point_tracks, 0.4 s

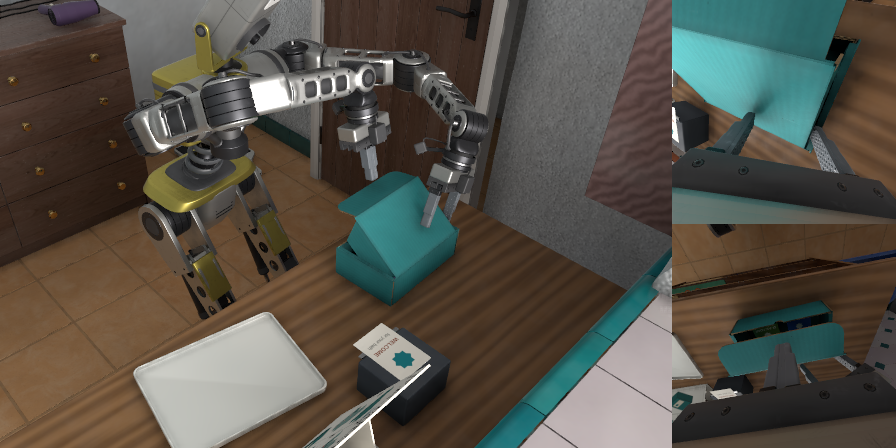R 74 -106 1356, 16 88 45, 67 -44 60, 0. L 216 -10 1378, -28 91 31, 60 -9 80, 79. Base. Camera 928, 3 -79 -61
0: (362.0, 118.7, 1.302)
1: (367.2, 174.5, 1.350)
2: (373.2, 170.8, 1.362)
10: (454.1, 165.8, 1.341)
11: (445.9, 216.2, 1.417)
12: (424.3, 220.1, 1.338)
base: (0.000, 0.000, 0.000)

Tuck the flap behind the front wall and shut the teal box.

0: (361.2, 126.0, 1.313)
1: (366.3, 181.0, 1.362)
2: (372.3, 177.3, 1.374)
10: (452.5, 171.3, 1.346)
11: (444.9, 220.6, 1.425)
12: (422.5, 225.5, 1.347)
